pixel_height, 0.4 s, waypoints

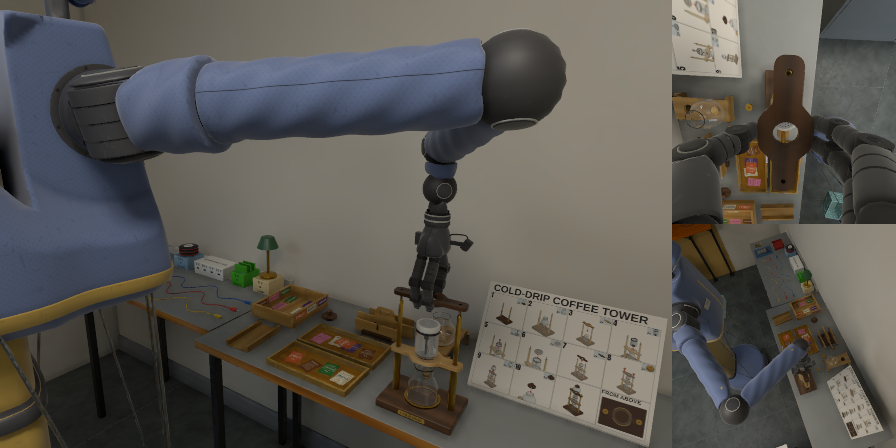R 240 426 986, 0 100 0, -57 0 -82, 64, tips 0 -43 176, 15 43 178, -15 44 178. Base. Camera 735, 1 25 97, 100 -2 0

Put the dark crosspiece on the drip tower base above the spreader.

R430297303500500500485t500519496i500483497m500483497 B500500500
